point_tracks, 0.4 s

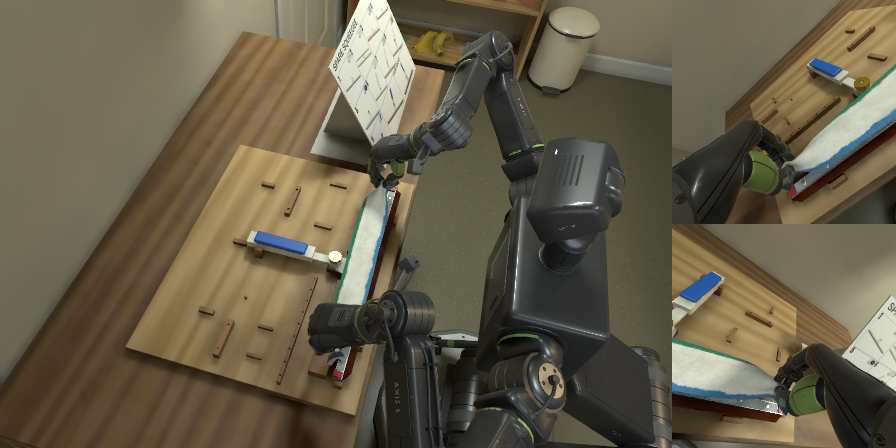R 103 -91 1147, -4 61 79, -86 -43 28, 0, tips 17 42 122, 24 57 125, 6 56 125, -10 43 56, -22 42 51. L -3 202 916, -3 61 79, 93 30 -19, 0, tips 16 -37 123, 23 -53 125, 5 -51 125, -10 -43 56, -22 -42 51. Base. Camera 945, 4 -61 -79
0: (389.7, 140.3, 1.052)
1: (386.8, 183.0, 1.144)
2: (378.7, 179.2, 1.150)
3: (0.017, 0.042, 0.122)
4: (0.024, 0.057, 0.125)
5: (0.006, 0.056, 0.125)
6: (-0.010, 0.043, 0.056)
7: (-0.022, 0.042, 0.051)
10: (335.6, 305.8, 0.822)
11: (338.5, 341.8, 0.914)
12: (327.7, 337.8, 0.918)
13: (0.016, -0.037, 0.123)
14: (0.023, -0.053, 0.125)
15: (0.005, -0.051, 0.125)
16: (-0.010, -0.043, 0.056)
17: (-0.022, -0.042, 0.051)
base: (0.000, 0.000, 0.000)

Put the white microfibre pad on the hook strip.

0: (388.4, 145.1, 1.063)
1: (385.9, 187.1, 1.155)
2: (377.6, 183.3, 1.161)
3: (0.017, 0.056, 0.116)
4: (0.022, 0.048, 0.122)
5: (0.006, 0.049, 0.121)
7: (-0.021, 0.041, 0.052)
10: (335.4, 310.5, 0.833)
11: (338.4, 345.6, 0.926)
12: (327.6, 341.5, 0.930)
13: (0.017, -0.052, 0.117)
14: (0.021, -0.043, 0.121)
15: (0.005, -0.042, 0.120)
16: (-0.011, -0.044, 0.056)
17: (-0.022, -0.041, 0.051)
